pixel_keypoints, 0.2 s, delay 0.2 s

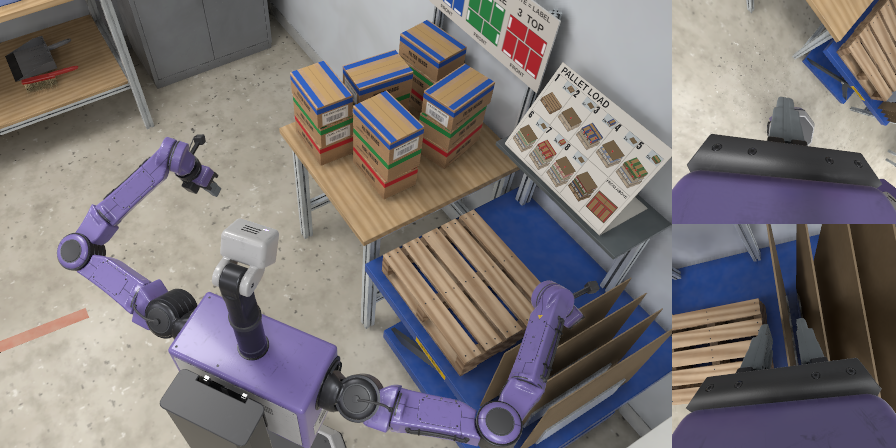R 610 231 1613, 51 26 82, 50 69 -53, 36. L -336 -94 1719, 33 37 87, 86 27 -44, 0. Base. Camera 1705, -2 -60 -80

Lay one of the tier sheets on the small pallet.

R718631517720628516735652516 L356420500383451499375446501 B500500500
